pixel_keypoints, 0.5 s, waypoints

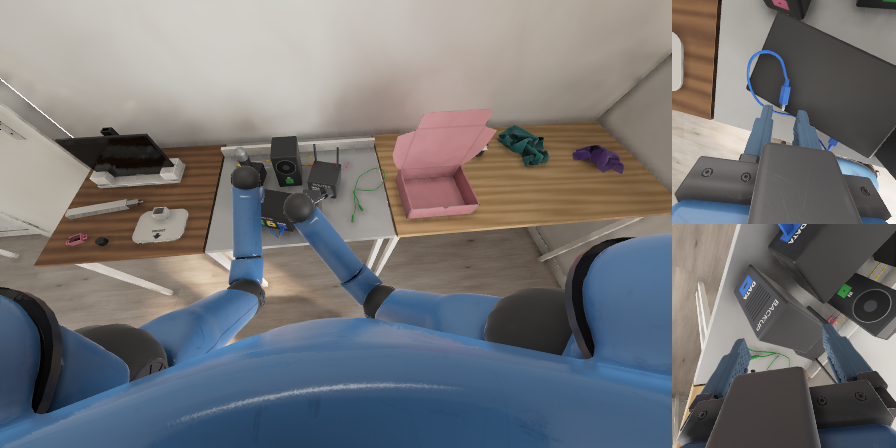R -104 -44 779, -5 -2 100, -69 -73 -5, 89. L -316 -78 832, -29 21 93, 96 6 29, 28. Base. Camera 860, 0 -49 -87

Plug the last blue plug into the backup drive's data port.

R466477501480497501459463500 L413463554421477547409475548 B500500500
